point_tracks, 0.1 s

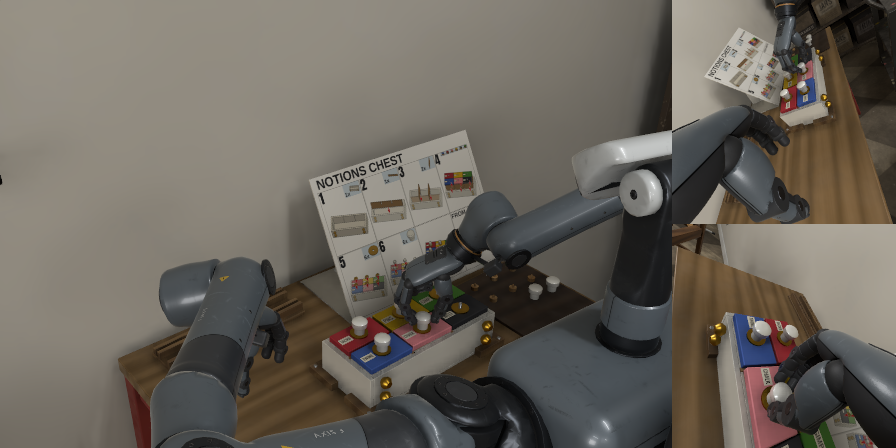R 155 162 1355, 1 86 51, -100 -3 7, 21, tips 16 28 124, 25 65 124, 6 66 125, -13 42 57. L -111 207 1095, 0 86 50, -43 45 -78, 66, tips 17 -6 124, 27 -88 125, 6 -88 125, -13 -40 67. Base. Camera 936, 0 -87 -50
0: (426.3, 257.4, 1.294)
1: (434.3, 314.8, 1.354)
2: (411.0, 313.9, 1.357)
3: (0.016, 0.028, 0.124)
4: (0.025, 0.065, 0.124)
5: (0.006, 0.066, 0.125)
6: (-0.013, 0.042, 0.057)
10: (253.2, 299.5, 1.035)
11: (241.9, 386.2, 1.062)
12: (272.6, 350.2, 1.129)
13: (0.017, -0.006, 0.124)
14: (0.027, -0.088, 0.125)
15: (0.006, -0.088, 0.125)
16: (-0.013, -0.040, 0.067)
base: (0.000, 0.000, 0.000)

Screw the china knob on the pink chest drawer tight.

0: (425.6, 257.8, 1.294)
1: (429.3, 316.3, 1.350)
2: (415.0, 313.3, 1.358)
3: (0.018, 0.036, 0.122)
4: (0.025, 0.062, 0.124)
5: (0.006, 0.061, 0.124)
6: (-0.013, 0.043, 0.057)
10: (253.2, 299.6, 1.035)
11: (241.7, 386.3, 1.062)
12: (272.5, 350.2, 1.129)
14: (0.028, -0.088, 0.125)
